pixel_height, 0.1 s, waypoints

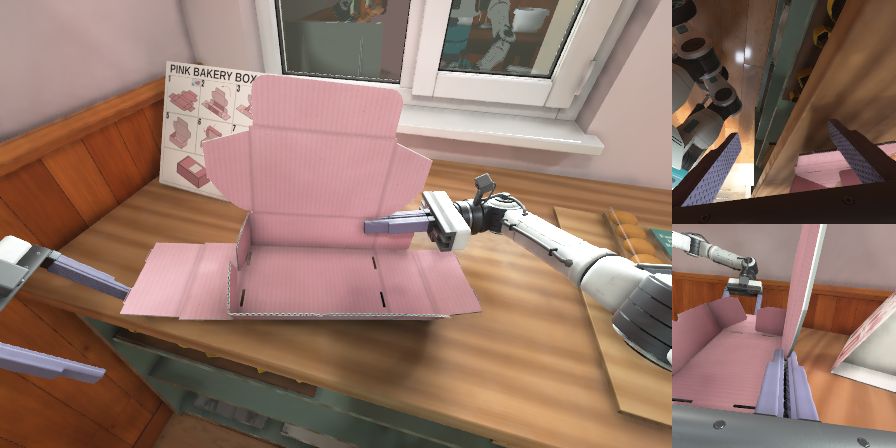R 64 380 433, -100 2 -9, -9 4 100, 3. L -324 407 231, 64 77 6, -10 0 100, 112. Base. Camera 455, 0 66 75, 100 0 0

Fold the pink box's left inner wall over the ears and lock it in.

R368226069500499501497 L132330048500501498500 B500500500
